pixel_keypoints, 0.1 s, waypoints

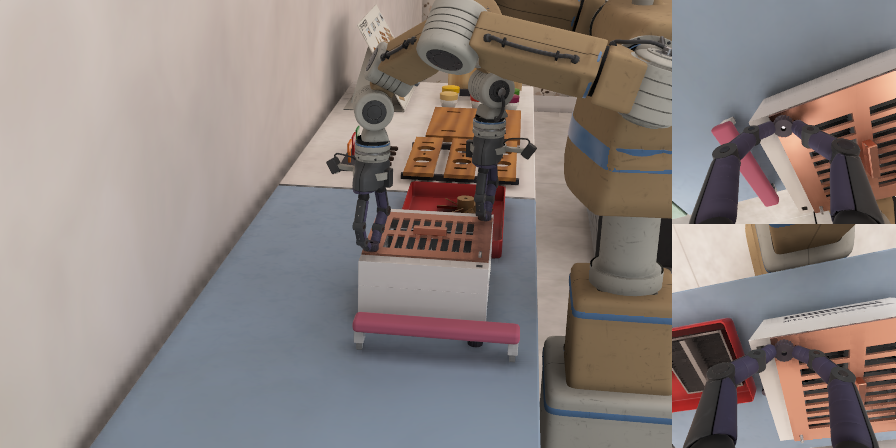R 279 -24 1962, 0 94 34, -38 32 -87, 16, tips 0 -16 144, 0 16 145. L 61 28 1819, 0 94 34, 48 -30 82, 16, tips 0 16 145, 0 -17 146. Base. Camera 1576, 0 -94 -35

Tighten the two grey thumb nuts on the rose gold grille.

R650386499653476496642481502t500498500i500501500 L535423500541519496527524503t500501500i500499501 B500500500
